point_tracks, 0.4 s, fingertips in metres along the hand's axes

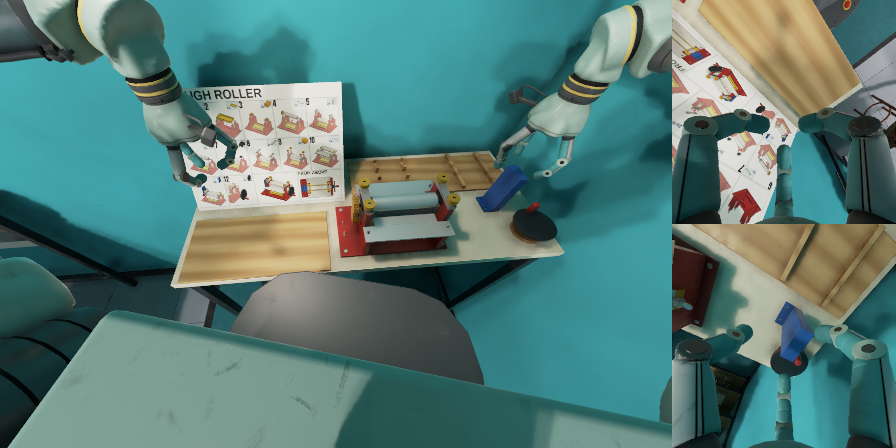R 434 -147 530, 0 57 82, 100 -8 6, 79, tips 0 -48 147, 41 24 147, -41 24 147. L -257 -107 456, 1 56 83, -13 82 -56, 35, tips 0 26 133, 22 -13 132, -22 -13 133. Base. Camera 514, 0 -57 -82
0: (560.6, 111.3, 0.431)
1: (498.4, 162.1, 0.528)
2: (538.1, 159.5, 0.533)
3 thumb: (0.000, -0.048, 0.147)
4 index: (0.041, 0.024, 0.147)
5 middle: (-0.041, 0.024, 0.147)
10: (173.1, 113.5, 0.357)
11: (202.6, 180.3, 0.440)
12: (214.6, 161.5, 0.471)
13 thumb: (0.000, 0.026, 0.133)
14 index: (0.022, -0.013, 0.132)
15 middle: (-0.022, -0.013, 0.133)
base: (0.000, 0.000, 0.000)

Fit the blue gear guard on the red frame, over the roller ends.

0: (546.0, 128.4, 0.461)
1: (489.5, 173.5, 0.557)
2: (527.3, 171.0, 0.563)
5 middle: (-0.041, 0.023, 0.146)
10: (173.4, 113.4, 0.357)
11: (202.7, 180.3, 0.440)
12: (214.8, 161.4, 0.472)
